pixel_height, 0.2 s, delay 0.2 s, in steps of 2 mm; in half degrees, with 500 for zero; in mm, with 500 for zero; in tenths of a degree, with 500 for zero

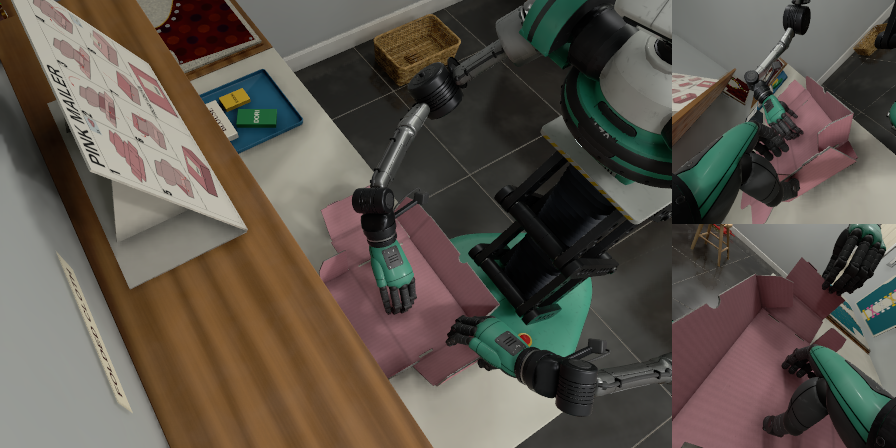R 136 1067 482, -2 100 -1, 44 -1 -90, 74, tips 16 2 124, 21 91 125, 4 90 125, -12 92 122, -27 93 108. L 257 957 312, -27 96 8, 51 21 -83, 42, tips 16 -19 124, 21 -76 126, 4 -77 125, -12 -77 121, -27 -79 109. Base. Camera 1884, 1 86 51, 100 -1 0

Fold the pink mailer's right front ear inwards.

R393287403501500499499t499502500i500499500m500500500r500500500l499501500 L480340489500500500501t499501500i500500500m500500500r500500500l500500500 B500500500
